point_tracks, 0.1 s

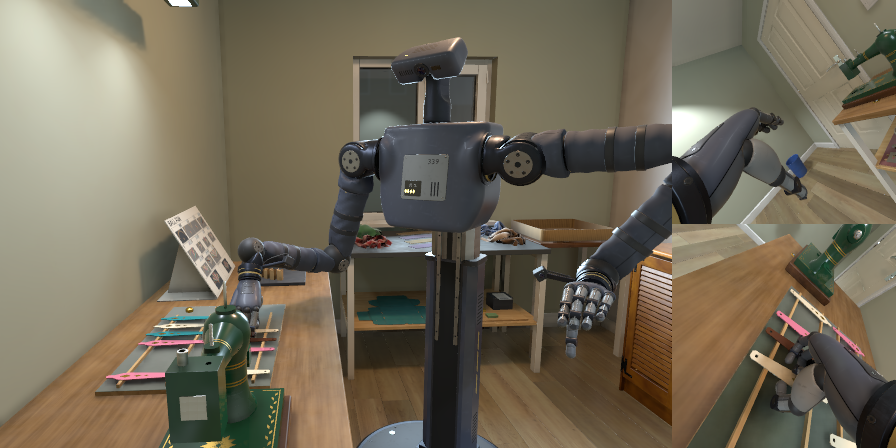R -209 282 1097, 1 99 17, 5 17 -98, 18, tips 17 24 106, 17 70 108, 7 44 74, -10 40 66, -22 39 59. L 397 192 729, -43 78 -46, 42 62 66, 96, tips 15 12 123, 21 -106 124, 4 -106 125, -13 -107 122, -28 -104 102. Base. Camera 459, -1 -99 -16
0: (251.5, 288.3, 1.077)
1: (254.4, 330.2, 1.116)
2: (252.4, 336.4, 1.078)
3: (0.017, 0.024, 0.106)
4: (0.017, 0.070, 0.108)
5: (0.007, 0.044, 0.074)
6: (-0.010, 0.040, 0.066)
7: (-0.022, 0.039, 0.059)
10: (580.0, 276.9, 0.784)
11: (570.2, 350.3, 0.767)
12: (566.0, 319.9, 0.690)
13: (0.015, 0.012, 0.123)
14: (0.021, -0.106, 0.124)
15: (0.004, -0.106, 0.125)
16: (-0.013, -0.107, 0.122)
17: (-0.028, -0.104, 0.102)
base: (0.000, 0.000, 0.000)

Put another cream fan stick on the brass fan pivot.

0: (251.5, 288.3, 1.077)
1: (254.2, 330.7, 1.113)
2: (252.5, 336.0, 1.081)
3: (0.018, 0.028, 0.106)
4: (0.018, 0.065, 0.108)
5: (0.007, 0.044, 0.073)
